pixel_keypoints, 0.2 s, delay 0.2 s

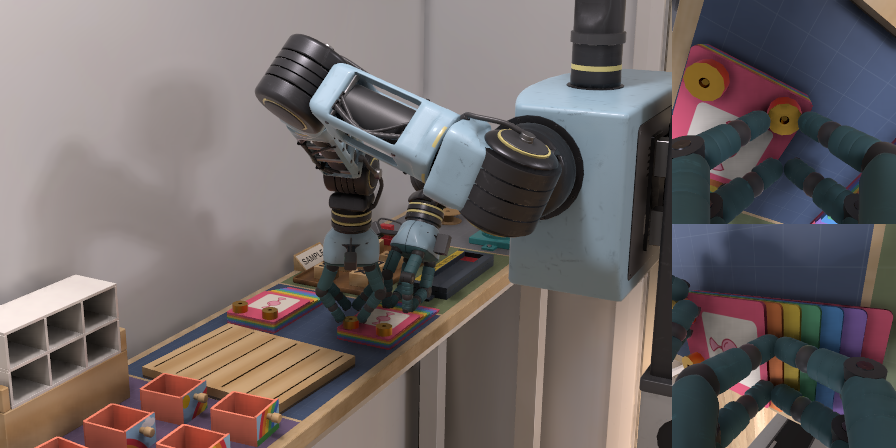R 102 127 1703, -27 94 -20, 42 30 86, 0, tips 19 -10 131, 19 1 127, -19 -2 126, -19 -15 130. L 23 129 1638, 0 93 36, -100 -1 4, 18, tips 18 17 130, 19 -17 130, -19 -8 128, -19 8 128. Base. Camera 1455, -1 -96 -29

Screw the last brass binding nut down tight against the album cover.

R582518501561623501566627501t500505498i500502501m500503502r500508497 L518518498519625501528633491t500496499i500507498m500498501r500502501 B500500500
